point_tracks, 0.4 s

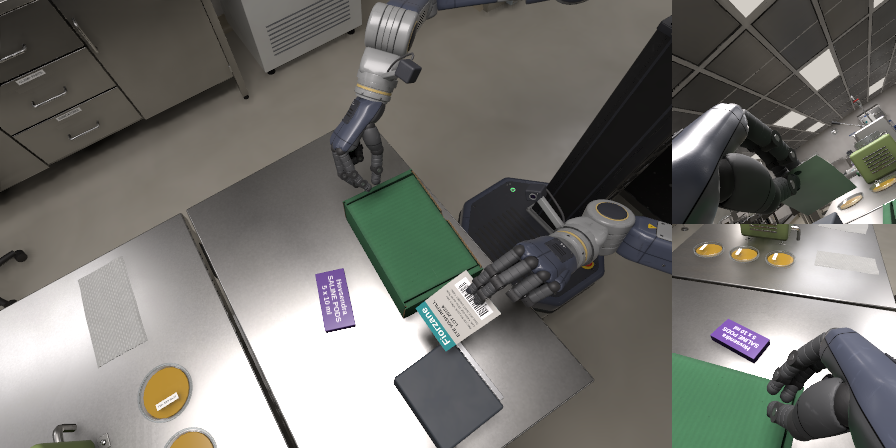R 59 -77 681, 35 78 52, -90 43 -3, 4, tips 15 37 125, 24 56 125, 6 56 125, -10 41 66, -21 40 59. L 207 99 559, -75 63 20, 42 22 88, 0, tips 15 -40 124, 24 -51 125, 7 -51 125, -10 -43 56, -22 -42 51. Base. Camera 1617, -11 -45 -89
0: (345.2, 116.2, 0.619)
1: (374.5, 176.3, 0.682)
2: (362.4, 182.1, 0.681)
3: (0.015, 0.037, 0.125)
4: (0.024, 0.056, 0.125)
5: (0.006, 0.056, 0.125)
6: (-0.010, 0.041, 0.066)
7: (-0.021, 0.040, 0.059)
10: (551.3, 240.1, 0.534)
11: (479.7, 292.1, 0.568)
12: (478.4, 291.2, 0.550)
13: (0.015, -0.040, 0.124)
14: (0.024, -0.051, 0.125)
15: (0.007, -0.051, 0.125)
16: (-0.010, -0.043, 0.056)
17: (-0.022, -0.042, 0.051)
base: (0.000, 0.000, 0.000)

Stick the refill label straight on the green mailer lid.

0: (345.1, 116.1, 0.620)
1: (374.5, 176.2, 0.682)
2: (362.3, 182.0, 0.681)
3: (0.015, 0.038, 0.124)
4: (0.024, 0.055, 0.125)
6: (-0.010, 0.041, 0.065)
7: (-0.022, 0.040, 0.059)
10: (516.2, 192.4, 0.580)
11: (449.0, 239.8, 0.613)
12: (447.0, 237.0, 0.595)
13: (0.016, -0.050, 0.121)
14: (0.022, -0.047, 0.123)
15: (0.006, -0.045, 0.123)
16: (-0.010, -0.044, 0.055)
17: (-0.021, -0.041, 0.051)
